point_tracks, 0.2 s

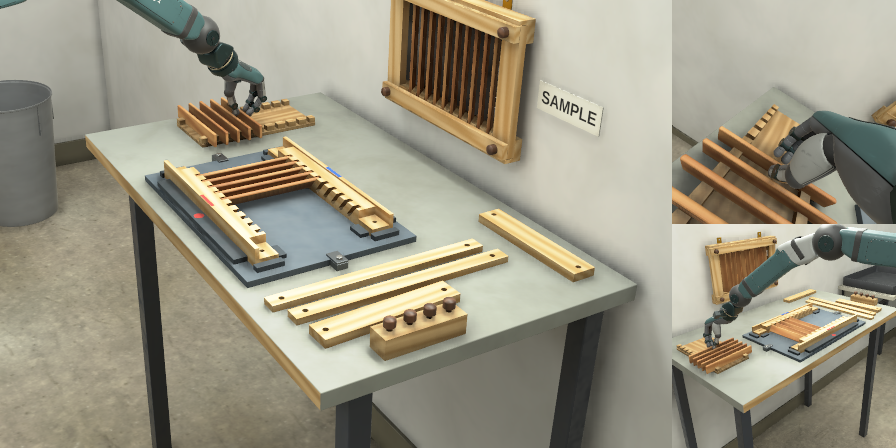R -205 -251 2077, -13 76 63, 86 -22 45, 12, tips 15 33 124, 21 60 125, 5 60 125. Base. Camera 763, 1 -89 -46
0: (245.1, 59.8, 2.001)
1: (234.2, 109.2, 2.070)
2: (247.6, 106.7, 2.084)
3: (0.015, 0.033, 0.124)
4: (0.021, 0.060, 0.125)
5: (0.005, 0.060, 0.125)
base: (0.000, 0.000, 0.000)

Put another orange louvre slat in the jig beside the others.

0: (244.8, 61.6, 2.003)
1: (234.1, 110.9, 2.072)
2: (247.6, 108.4, 2.086)
4: (0.021, 0.059, 0.125)
